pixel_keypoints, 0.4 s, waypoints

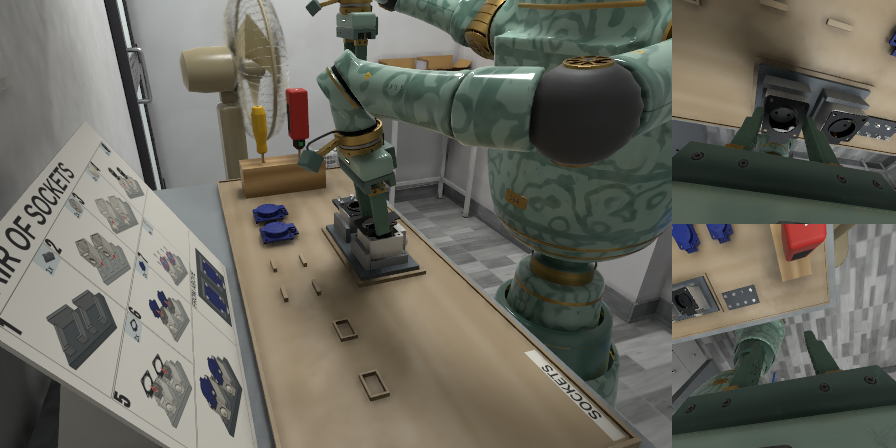R 41 -319 936, 2 89 45, -30 -42 85, 54. L 60 -11 691, 20 83 52, -32 -45 84, 53. Base. Camera 1236, -2 -90 -44

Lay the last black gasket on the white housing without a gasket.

R490232476497329476487320477 L528393506533480504550509511 B500500500
